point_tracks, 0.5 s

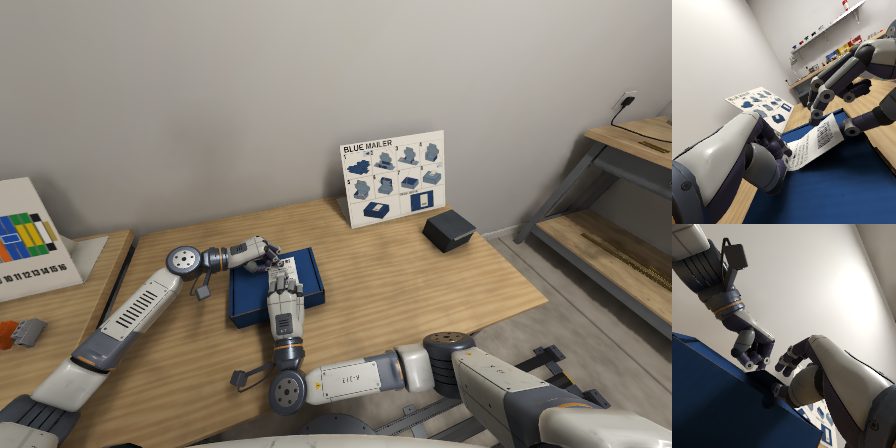R -133 152 570, -9 -38 92, -12 -92 -38, 16, tips 15 31 125, 24 62 126, 7 62 125, -10 40 66, -22 39 59. L -162 115 638, 57 45 68, -69 72 10, 0, tips 21 -44 80, 17 -49 125, 6 -44 74, -10 -40 66, -22 -39 60. Base. Head 0 45. Camera 615, 0 -71 -71
0: (275.4, 319.2, 0.459)
1: (284.0, 288.5, 0.577)
2: (281.1, 276.9, 0.563)
3: (0.015, 0.031, 0.125)
4: (0.024, 0.062, 0.126)
5: (0.007, 0.062, 0.125)
6: (-0.010, 0.040, 0.066)
7: (-0.022, 0.039, 0.059)
10: (241.9, 247.4, 0.556)
11: (275.7, 265.7, 0.639)
12: (280.3, 260.8, 0.637)
13: (0.021, -0.044, 0.080)
14: (0.017, -0.049, 0.125)
15: (0.006, -0.044, 0.074)
16: (-0.010, -0.040, 0.066)
17: (-0.022, -0.039, 0.060)
base: (0.000, 0.000, 0.000)
head: (-0.001, 0.786)

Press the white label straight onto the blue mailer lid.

0: (275.8, 318.0, 0.462)
1: (284.3, 287.7, 0.580)
2: (281.4, 276.3, 0.566)
6: (-0.010, 0.041, 0.065)
7: (-0.021, 0.039, 0.059)
10: (246.2, 243.6, 0.553)
11: (279.3, 262.8, 0.636)
12: (284.1, 257.9, 0.634)
14: (0.017, -0.047, 0.124)
15: (0.007, -0.044, 0.074)
16: (-0.010, -0.040, 0.067)
17: (-0.023, -0.039, 0.061)
